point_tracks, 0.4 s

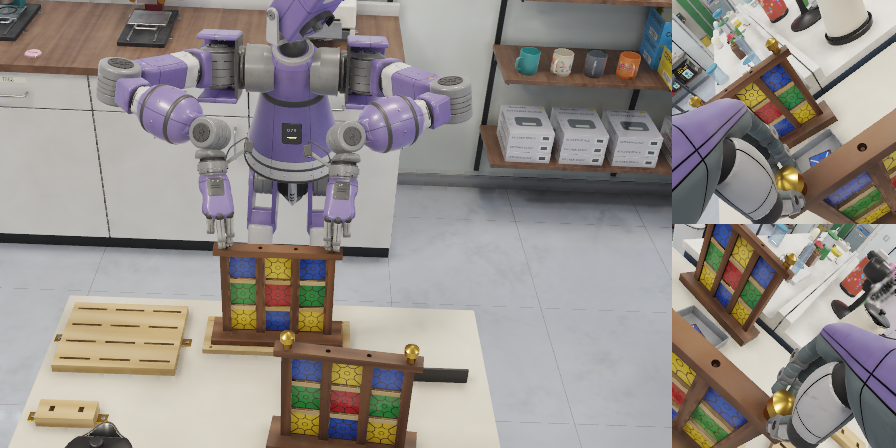R -239 28 1795, -5 82 58, 19 57 -80, 19, tips 14 30 124, 23 64 125, 7 65 125, -10 41 58. L -7 36 1799, -4 81 58, 5 -58 81, 19, tips 17 -29 124, 23 -64 126, 5 -62 125, -10 -40 59. Base. Camera 1367, 5 -81 -58
0: (221.6, 189.1, 1.726)
1: (222.5, 230.7, 1.811)
2: (224.1, 241.5, 1.780)
3: (0.014, 0.030, 0.124)
4: (0.023, 0.064, 0.125)
5: (0.007, 0.065, 0.125)
6: (-0.010, 0.041, 0.058)
10: (333.9, 193.0, 1.730)
11: (332.1, 234.4, 1.815)
12: (331.2, 245.1, 1.783)
13: (0.017, -0.029, 0.124)
14: (0.023, -0.064, 0.126)
15: (0.005, -0.062, 0.125)
16: (-0.010, -0.040, 0.059)
base: (0.000, 0.000, 0.000)

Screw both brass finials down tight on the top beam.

0: (221.8, 188.7, 1.725)
1: (225.0, 232.4, 1.805)
2: (221.9, 239.0, 1.785)
3: (0.019, 0.066, 0.107)
4: (0.020, 0.045, 0.118)
5: (0.005, 0.046, 0.116)
6: (-0.010, 0.042, 0.056)
10: (334.0, 192.8, 1.730)
11: (333.9, 236.5, 1.809)
12: (329.5, 242.4, 1.791)
13: (0.019, -0.067, 0.107)
14: (0.020, -0.041, 0.117)
15: (0.005, -0.045, 0.116)
16: (-0.010, -0.041, 0.056)
